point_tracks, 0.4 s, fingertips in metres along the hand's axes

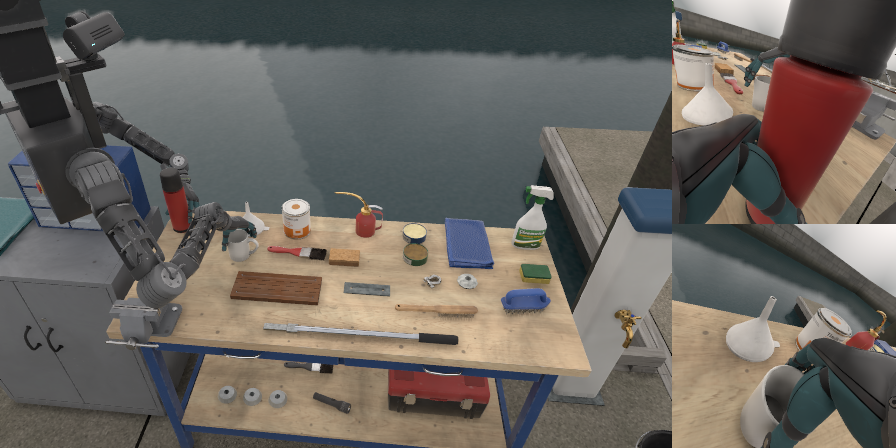R -361 59 1800, -5 74 67, 67 -47 57, 96, tips 15 -12 123, 21 106 124, 4 106 125, -13 107 122. L -611 -29 1928, -34 94 -8, -89 -29 36, 96, tips 15 12 123, 21 -106 124, 4 -106 125, -13 -107 122. Base. Camera 2163, 0 -77 -64
0: (233.1, 214.3, 1.720)
1: (223.4, 247.1, 1.767)
2: (248.4, 231.5, 1.833)
3 thumb: (0.015, -0.012, 0.123)
4 index: (0.021, 0.106, 0.124)
5 middle: (0.004, 0.106, 0.125)
6 ring: (-0.013, 0.107, 0.122)
10: (189.7, 187.0, 1.938)
11: (167.2, 211.4, 1.949)
12: (190.3, 219.9, 1.908)
13 thumb: (0.015, 0.012, 0.123)
14 index: (0.021, -0.106, 0.124)
15 middle: (0.004, -0.106, 0.125)
16 ring: (-0.013, -0.107, 0.122)
base: (0.000, 0.000, 0.000)

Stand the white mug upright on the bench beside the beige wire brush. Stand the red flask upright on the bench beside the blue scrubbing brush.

0: (233.1, 214.2, 1.720)
1: (224.1, 246.6, 1.769)
2: (247.8, 231.8, 1.832)
3 thumb: (0.015, -0.005, 0.124)
4 index: (0.021, 0.096, 0.125)
5 middle: (0.004, 0.099, 0.125)
6 ring: (-0.012, 0.099, 0.122)
10: (189.7, 187.0, 1.938)
11: (167.7, 211.6, 1.948)
12: (189.8, 219.7, 1.909)
13 thumb: (0.015, 0.005, 0.124)
14 index: (0.021, -0.096, 0.125)
15 middle: (0.004, -0.099, 0.125)
16 ring: (-0.012, -0.099, 0.122)
